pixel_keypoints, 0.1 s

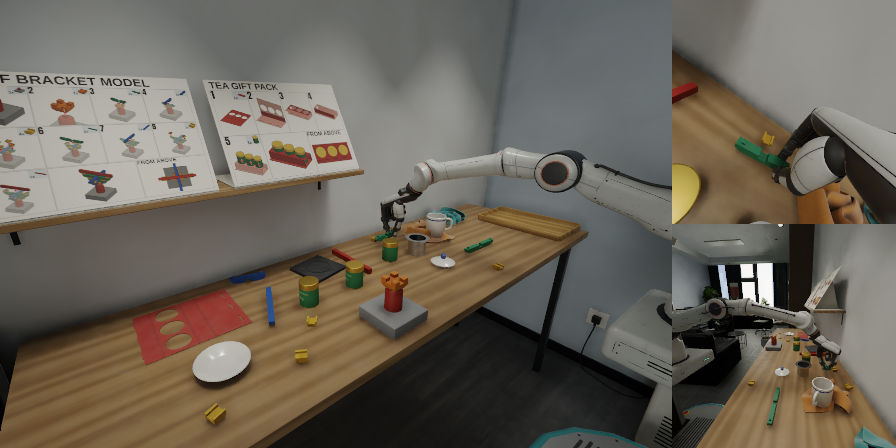R 228 29 1345, 0 94 34, -61 -27 75, 1, tips 22 51 177, 23 83 179, 9 63 89, -14 60 80, -31 60 72. Base. Camera 536, -1 -94 -34

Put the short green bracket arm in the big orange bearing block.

R556466499555508502553507496t501515495i502485495m500500501r500500500l501500500
